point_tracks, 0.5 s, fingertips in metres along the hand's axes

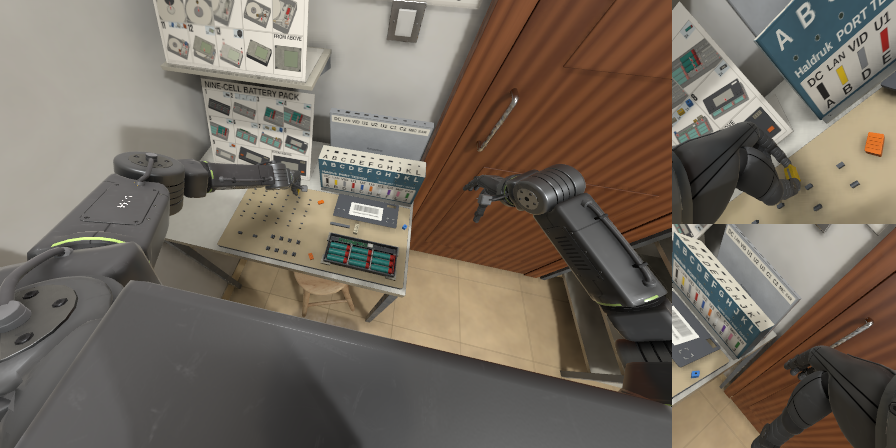R 356 -56 586, 0 50 87, 7 -87 50, 81, tips 13 -10 103, 18 89 104, 3 89 105, -11 90 102, -24 88 86. L -144 -127 834, 0 50 87, -15 86 -49, 8, tips 13 -24 104, 13 -52 106, 6 -37 58, -8 -34 52, -17 -33 47. Base. Head 12 60. Camera 695, 0 -50 -87
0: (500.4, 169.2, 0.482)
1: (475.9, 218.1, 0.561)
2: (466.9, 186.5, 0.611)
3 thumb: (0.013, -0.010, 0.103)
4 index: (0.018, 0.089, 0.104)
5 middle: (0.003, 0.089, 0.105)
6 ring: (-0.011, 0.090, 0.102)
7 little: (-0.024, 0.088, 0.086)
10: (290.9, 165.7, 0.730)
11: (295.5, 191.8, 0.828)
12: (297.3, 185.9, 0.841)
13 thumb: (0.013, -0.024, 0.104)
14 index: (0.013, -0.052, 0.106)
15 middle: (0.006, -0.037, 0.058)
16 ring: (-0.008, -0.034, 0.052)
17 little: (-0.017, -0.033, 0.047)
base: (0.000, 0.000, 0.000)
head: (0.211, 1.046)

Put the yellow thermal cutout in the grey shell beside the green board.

0: (500.4, 169.2, 0.481)
1: (475.9, 218.1, 0.560)
2: (466.8, 186.5, 0.610)
10: (322.2, 175.7, 0.669)
11: (319.7, 202.9, 0.764)
12: (323.7, 199.7, 0.773)
13 thumb: (0.014, -0.033, 0.102)
14 index: (0.015, -0.041, 0.103)
15 middle: (0.006, -0.037, 0.054)
16 ring: (-0.008, -0.034, 0.049)
17 little: (-0.017, -0.033, 0.044)
